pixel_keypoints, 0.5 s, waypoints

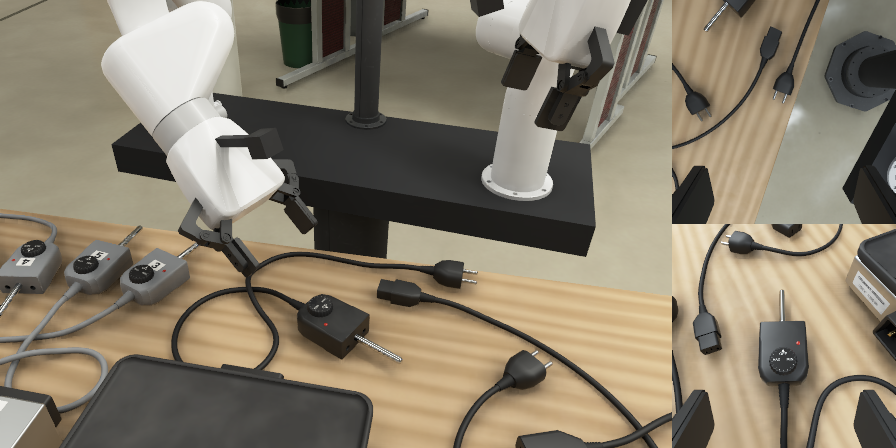R -67 20 658, 62 78 -2, -61 47 -63, 89. L 207 -134 605, -25 79 56, -11 -59 80, 89. Camera 501, 0 -81 -59

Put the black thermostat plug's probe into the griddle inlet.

R406487528503561509444638506 L752137500
